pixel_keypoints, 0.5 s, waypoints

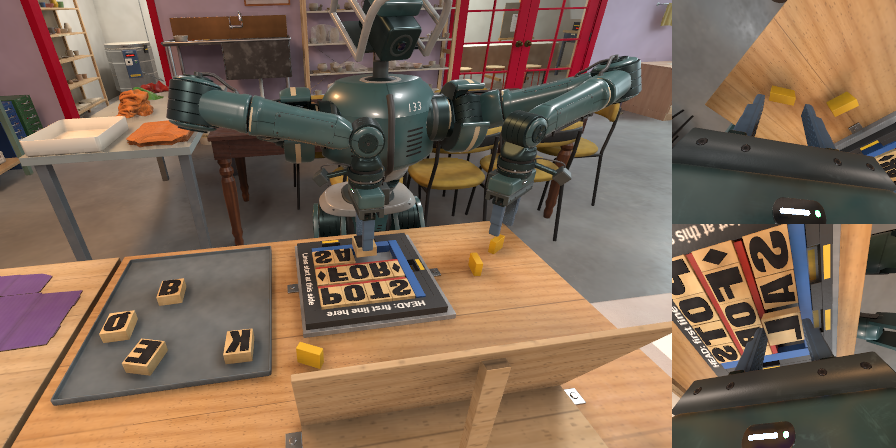R 58 27 767, 2 86 50, -16 -49 85, 49. L 360 1 809, 2 87 50, -74 35 -57, 52. Base. Camera 482, -2 -87 -50

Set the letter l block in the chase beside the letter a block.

R528440501531532505524508498 L675423501 B500500500
